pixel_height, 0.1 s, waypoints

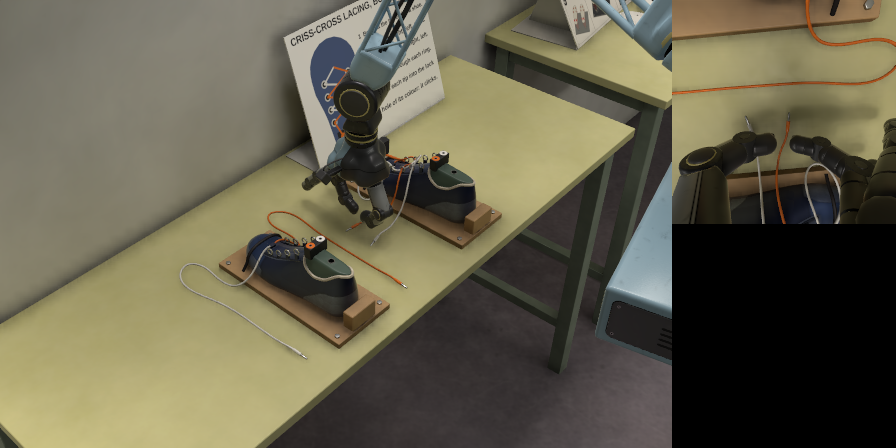R 26 1054 1313, -2 100 2, -63 -3 78, 15, tips 0 -21 158, 30 124 157, 0 17 161, -30 121 160. Base. Camera 1087, -1 63 77, 100 2 0

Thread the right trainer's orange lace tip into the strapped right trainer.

R357212036498503499498t500501500i500500500m500500500r500505496 B500500500
